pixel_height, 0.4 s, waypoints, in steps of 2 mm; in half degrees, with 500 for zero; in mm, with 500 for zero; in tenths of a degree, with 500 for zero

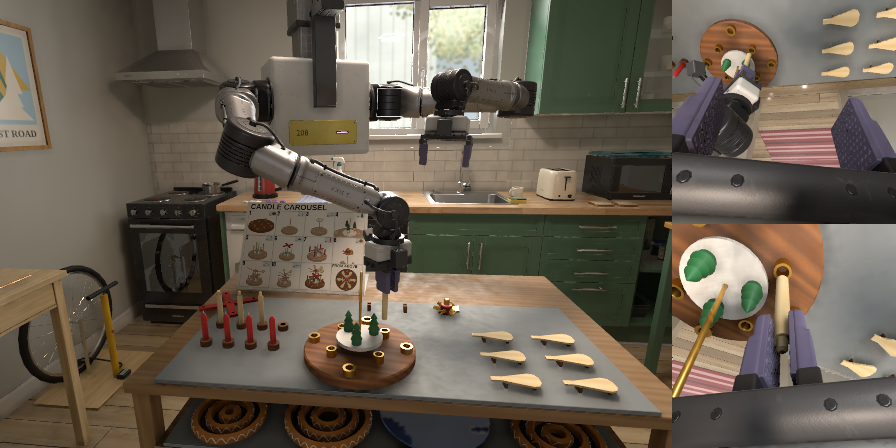R 111 338 818, 0 100 0, 86 0 52, 12. L 260 73 947, -7 99 -8, 90 3 -43, 90. Base. Camera 1360, 0 23 97, 100 1 0

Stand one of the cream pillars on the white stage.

R386293501500500500495 L443160644 B500500500
